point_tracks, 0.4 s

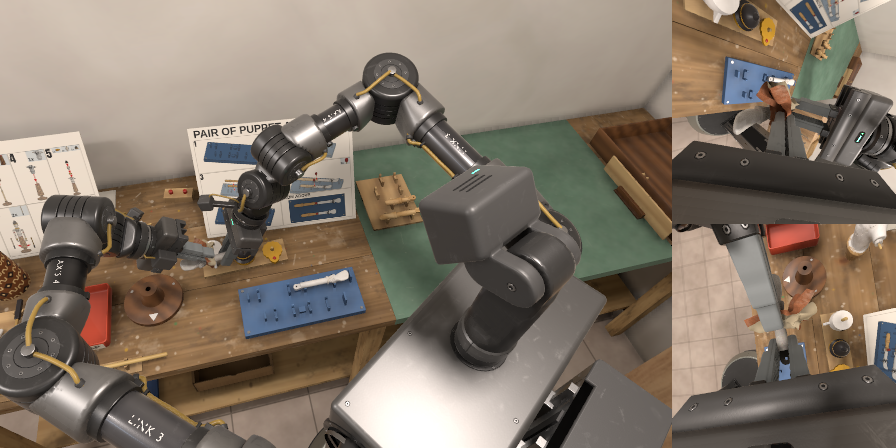R -232 67 962, -48 65 59, -33 -75 57, 13. L -264 62 931, 69 22 69, 65 -62 -44, 2. Base. Camera 1047, 5 -60 -80
0: (245.7, 217.3, 0.892)
1: (226.5, 261.4, 0.953)
2: (223.4, 248.8, 0.972)
10: (148.3, 241.9, 0.848)
11: (208.3, 250.3, 0.926)
12: (202.7, 256.5, 0.936)
base: (0.000, 0.000, 0.000)

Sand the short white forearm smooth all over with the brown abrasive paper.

0: (245.0, 218.1, 0.889)
1: (225.2, 259.6, 0.954)
2: (223.3, 252.0, 0.965)
10: (147.4, 245.8, 0.844)
11: (207.5, 253.9, 0.922)
12: (202.4, 259.7, 0.931)
